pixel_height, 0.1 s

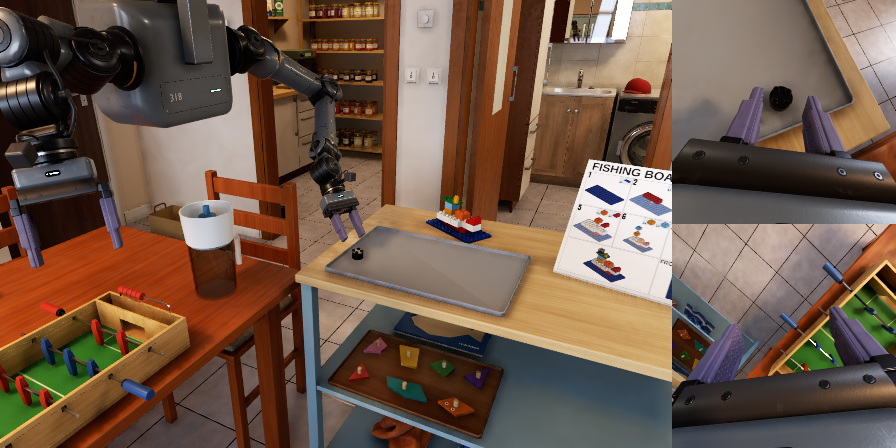R -372 283 614, 18 95 -25, -92 8 -38, 94. L 34 526 1206, 36 70 -62, -87 0 -50, 45. Base. Camera 591, -1 38 93, 100 2 0

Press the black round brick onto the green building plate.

R077248309 L351234063500500500500 B500500500
